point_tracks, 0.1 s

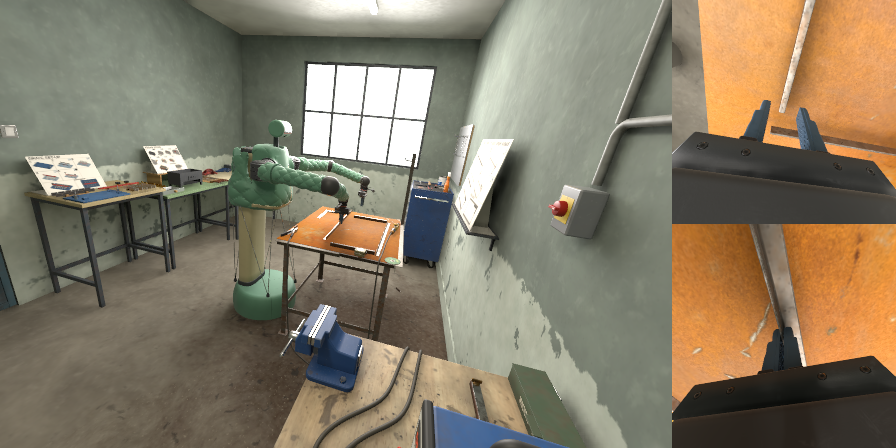R 39 -15 2206, -9 94 32, -96 -17 23, 3. L 234 -175 2503, -9 94 32, -28 28 -92, 38. Base. Camera 736, 9 -94 -32
0: (341.4, 206.4, 2.168)
1: (341.3, 221.3, 2.204)
2: (338.5, 220.8, 2.209)
10: (362.8, 190.2, 2.464)
11: (360.5, 204.1, 2.476)
12: (361.7, 202.7, 2.529)
base: (0.000, 0.000, 0.000)

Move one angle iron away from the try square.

0: (342.7, 209.2, 2.168)
1: (342.3, 224.0, 2.204)
2: (339.9, 223.6, 2.209)
10: (357.3, 189.3, 2.482)
11: (355.0, 203.1, 2.494)
12: (356.3, 201.7, 2.547)
